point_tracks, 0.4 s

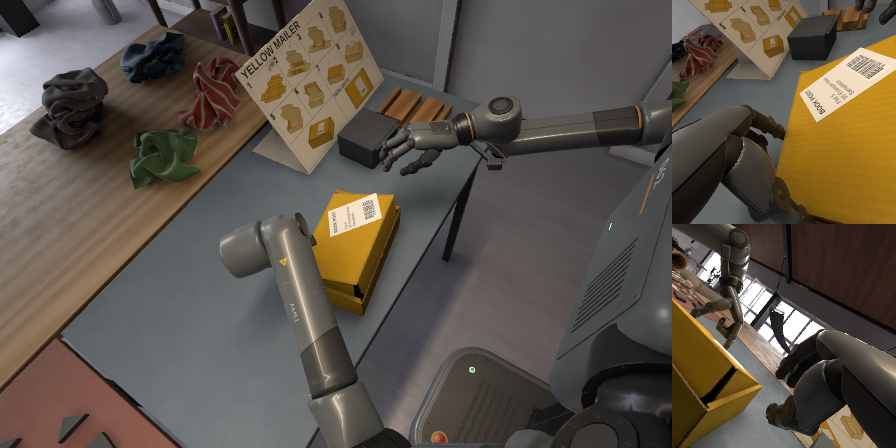R 129 -121 849, -54 49 68, -84 -25 -48, 31, tips 17 24 123, 26 71 125, 6 71 125, -13 41 67. L -64 70 823, 39 57 72, 18 72 -67, 66, tips 17 11 122, 28 -98 126, 6 -44 75, -13 -40 67. Base. Camera 794, -10 -55 -83
0: (436.1, 128.9, 0.766)
1: (405.1, 169.7, 0.861)
2: (386.7, 162.1, 0.837)
3: (0.017, 0.024, 0.123)
4: (0.026, 0.071, 0.125)
5: (0.006, 0.071, 0.125)
6: (-0.013, 0.041, 0.067)
10: (275.2, 223.7, 0.737)
11: (306.8, 273.9, 0.795)
12: (301.6, 241.5, 0.852)
13: (0.017, 0.011, 0.122)
14: (0.028, -0.098, 0.126)
15: (0.006, -0.044, 0.075)
16: (-0.013, -0.040, 0.067)
base: (0.000, 0.000, 0.000)

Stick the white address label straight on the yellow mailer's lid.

0: (425.5, 132.1, 0.775)
1: (395.2, 174.4, 0.864)
2: (377.1, 168.2, 0.835)
3: (0.017, 0.023, 0.123)
4: (0.026, 0.072, 0.125)
5: (0.006, 0.072, 0.125)
6: (-0.013, 0.040, 0.067)
10: (276.0, 225.3, 0.740)
11: (306.9, 272.1, 0.803)
12: (302.7, 245.2, 0.850)
13: (0.016, 0.008, 0.122)
14: (0.028, -0.093, 0.127)
